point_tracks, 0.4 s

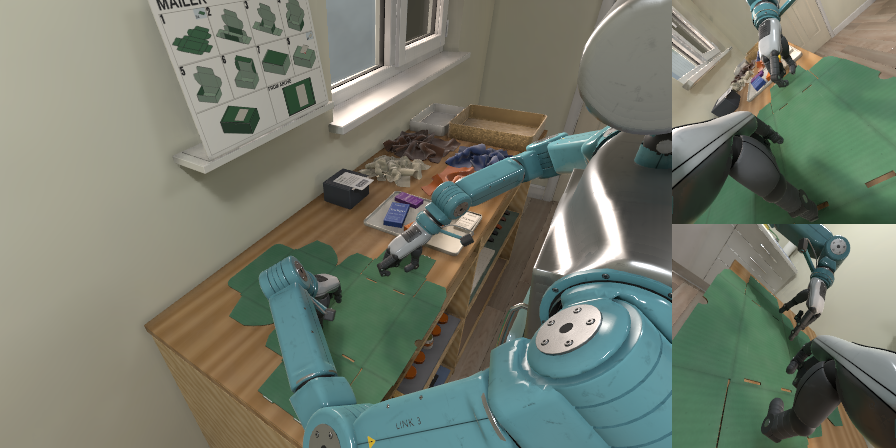R 148 123 933, -14 79 60, -91 15 -40, 26, tips 16 19 107, 16 75 107, 6 43 74. L -17 201 841, 7 81 59, -43 55 -71, 64, tips 16 7 124, 15 -99 126, 6 -44 74. Base. Camera 686, -6 -81 -58
0: (407.5, 235.8, 0.861)
1: (402.9, 271.3, 0.942)
2: (387.3, 275.0, 0.924)
3: (0.016, 0.019, 0.107)
4: (0.016, 0.075, 0.107)
5: (0.006, 0.043, 0.074)
10: (322.7, 274.1, 0.770)
11: (318.8, 327.7, 0.811)
12: (335.6, 300.3, 0.870)
13: (0.016, 0.007, 0.124)
14: (0.015, -0.099, 0.126)
15: (0.006, -0.044, 0.074)
base: (0.000, 0.000, 0.000)

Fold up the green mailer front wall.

0: (431.7, 265.2, 0.796)
1: (419.4, 298.7, 0.881)
2: (401.0, 296.5, 0.872)
3: (0.017, 0.018, 0.107)
4: (0.016, 0.076, 0.108)
10: (329.9, 270.5, 0.778)
11: (325.2, 324.3, 0.816)
12: (341.2, 297.6, 0.877)
13: (0.015, 0.007, 0.124)
14: (0.015, -0.101, 0.126)
